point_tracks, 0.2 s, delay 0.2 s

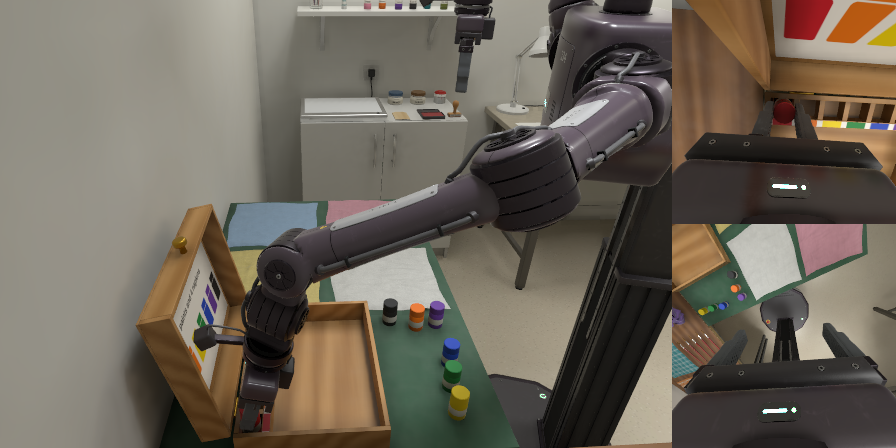R 253 -291 935, 0 87 50, 25 -48 84, 110. L -133 287 717, -27 84 48, -4 -50 86, 29. Base. Camera 681, 1 -87 -50
0: (470.3, 12.4, 0.875)
1: (460.5, 85.5, 0.881)
2: (462.2, 71.0, 0.990)
10: (263.9, 355.2, 0.659)
11: (250.6, 396.8, 0.738)
12: (246.6, 424.0, 0.696)
base: (0.000, 0.000, 0.000)

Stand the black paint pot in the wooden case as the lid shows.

0: (470.2, 12.5, 0.875)
1: (460.4, 85.6, 0.881)
2: (462.1, 71.1, 0.990)
10: (264.2, 355.3, 0.660)
11: (251.4, 392.6, 0.745)
12: (246.1, 429.2, 0.688)
